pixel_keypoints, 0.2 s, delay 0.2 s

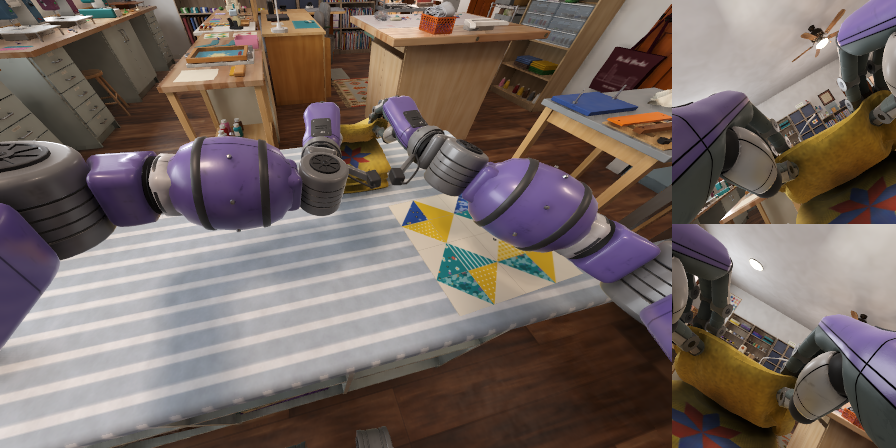R 88 -214 504, -32 -15 93, -19 -96 -22, 0, tips 12 47 120, 19 61 125, 4 62 126, -12 55 122. L -13 -198 490, -1 -20 98, 6 98 20, 0, tips 19 -45 122, 22 -62 126, 4 -58 126, -13 -52 122. Base. Head -9 49. Camera 361, 0 -66 -75

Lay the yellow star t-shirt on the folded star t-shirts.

R571337499t508528483i501475489m500486493r500500499 L492347498493375498493360498t501468480i497528487m501514493r500500500 E501499
